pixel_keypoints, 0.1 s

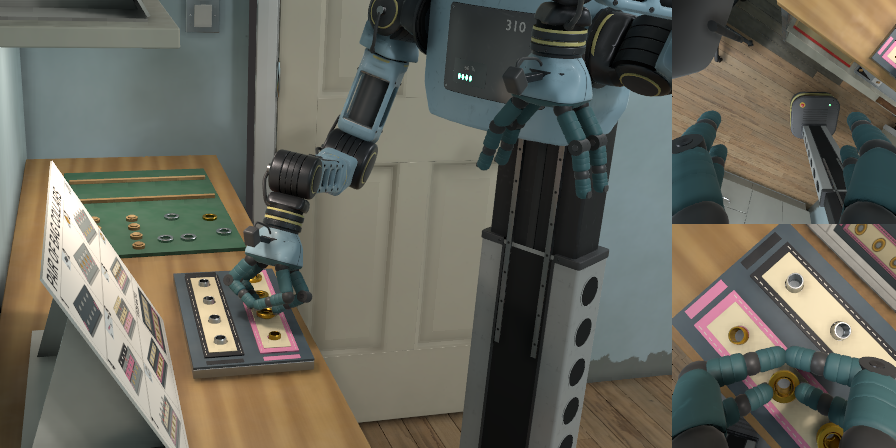R -116 138 1365, -25 97 -5, -88 -21 43, 0, tips 19 -5 108, 19 8 109, -19 17 110, -19 -17 109. L 237 -62 1047, -5 94 34, -71 -27 64, 112, tips 19 66 131, 19 -66 131, -19 -66 131, -19 66 131. Base. Camera 1494, 5 -94 -34

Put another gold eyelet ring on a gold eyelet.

R442523501429641500416635502t500500499i500498499m500496499r500504499 L716263500656400500753439500 B500500500
